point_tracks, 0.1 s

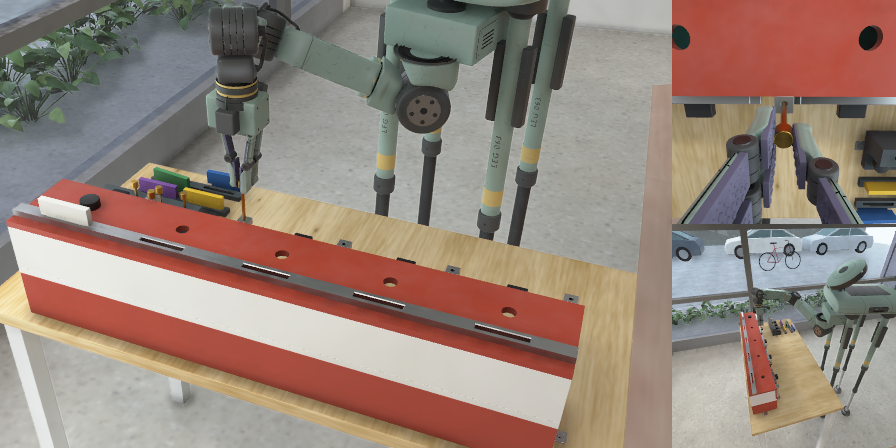R -154 -77 1230, -2 83 56, -93 -22 28, 12. Base. Camera 1679, 2 -83 -56
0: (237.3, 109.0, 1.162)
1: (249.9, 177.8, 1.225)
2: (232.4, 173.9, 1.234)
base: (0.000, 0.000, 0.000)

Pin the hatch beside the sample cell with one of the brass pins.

0: (237.9, 128.2, 1.181)
1: (247.5, 194.3, 1.246)
2: (236.7, 191.9, 1.251)
